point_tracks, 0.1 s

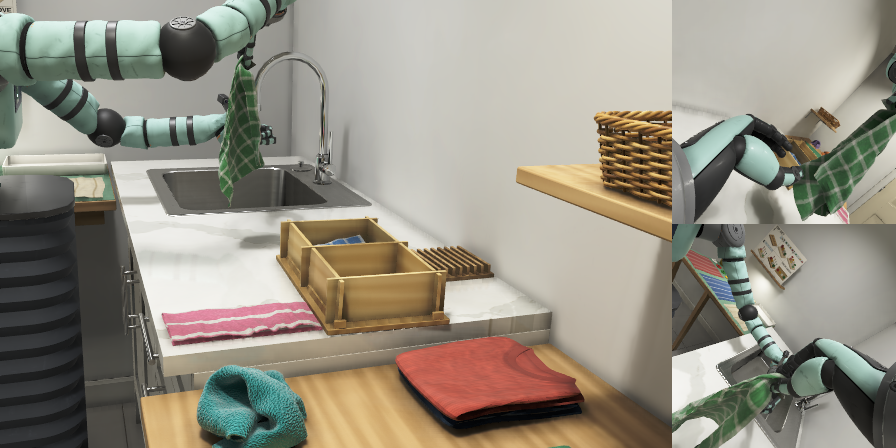R -177 -320 1430, -14 89 44, -49 -45 75, 0, tips 12 35 105, 18 44 106, 4 43 106. L -181 -189 1584, -10 29 -95, -99 -6 8, 24, tips 13 -21 104, 17 -58 105, 4 -58 105. Base. Camera 443, 3 -96 -27
0: (250.3, -2.2, 1.377)
1: (246.9, 61.6, 1.422)
2: (242.9, 58.8, 1.437)
3: (0.012, 0.035, 0.105)
4: (0.018, 0.044, 0.106)
5: (0.004, 0.043, 0.106)
10: (262.4, 127.2, 1.698)
11: (242.0, 135.6, 1.586)
12: (261.8, 136.7, 1.582)
13: (0.013, -0.021, 0.104)
14: (0.017, -0.058, 0.105)
15: (0.004, -0.058, 0.105)
base: (0.000, 0.000, 0.000)

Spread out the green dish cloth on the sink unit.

3: (0.014, 0.048, 0.101)
4: (0.017, 0.035, 0.102)
5: (0.004, 0.038, 0.104)
10: (262.4, 127.2, 1.698)
11: (242.0, 135.6, 1.586)
12: (261.9, 136.7, 1.582)
14: (0.017, -0.057, 0.105)
15: (0.003, -0.058, 0.105)
